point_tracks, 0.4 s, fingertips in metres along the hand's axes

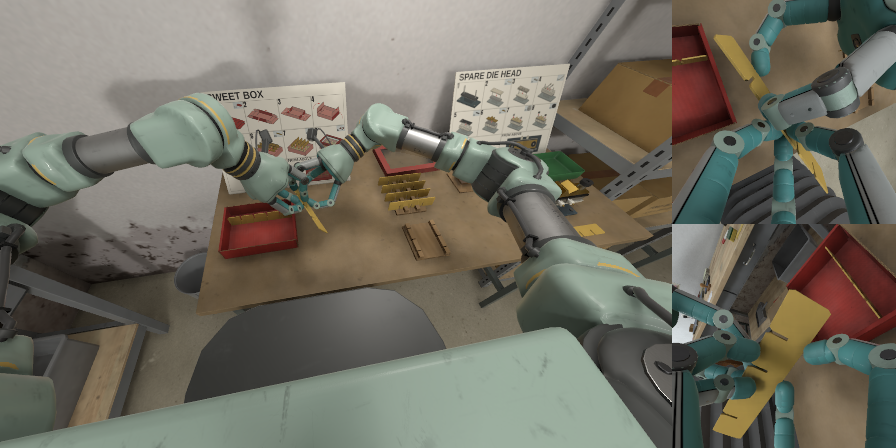R -87 -70 542, -76 64 14, 43 33 84, 41, tips 0 -31 133, 23 14 133, -23 14 133. L -82 -53 502, 44 31 84, 75 -64 -15, 3, tips 0 11 147, 7 -5 147, -7 -5 147. Base. Head -10 53. Camera 1395, 0 -59 -80
0: (336.6, 160.6, 0.525)
1: (291.4, 188.2, 0.516)
2: (305.7, 199.4, 0.567)
3 thumb: (0.000, -0.031, 0.133)
4 index: (0.023, 0.014, 0.133)
5 middle: (-0.023, 0.014, 0.133)
10: (259.7, 173.0, 0.401)
11: (302.0, 196.2, 0.501)
12: (294.7, 202.9, 0.504)
13 thumb: (0.000, 0.011, 0.147)
14 index: (0.007, -0.005, 0.147)
15 middle: (-0.007, -0.005, 0.147)
base: (0.000, 0.000, 0.000)
head: (-0.172, 0.929)

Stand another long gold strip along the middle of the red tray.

0: (338.3, 159.0, 0.525)
1: (291.4, 185.3, 0.510)
2: (308.5, 199.0, 0.572)
3 thumb: (0.000, -0.035, 0.135)
4 index: (0.030, 0.017, 0.136)
5 middle: (-0.030, 0.017, 0.135)
10: (259.8, 172.9, 0.401)
11: (301.6, 196.6, 0.501)
12: (295.1, 202.4, 0.504)
13 thumb: (0.000, 0.009, 0.146)
14 index: (0.005, -0.003, 0.146)
15 middle: (-0.006, -0.004, 0.146)
